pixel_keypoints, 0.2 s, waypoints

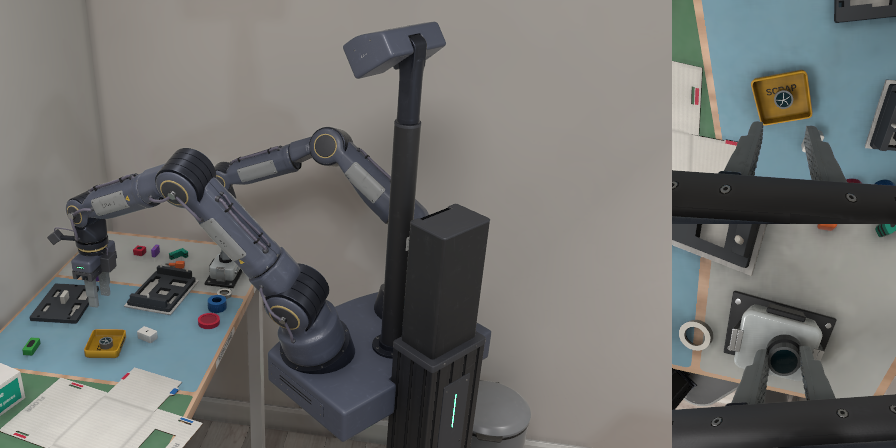R -304 77 2085, -3 89 45, -19 -45 87, 29. L -541 165 1736, -3 89 46, 25 -44 87, 40. Base. Camera 1089, 3 -89 -45

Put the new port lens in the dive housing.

R388483500390550497389533503 L258537500271596500258616500 B500500500
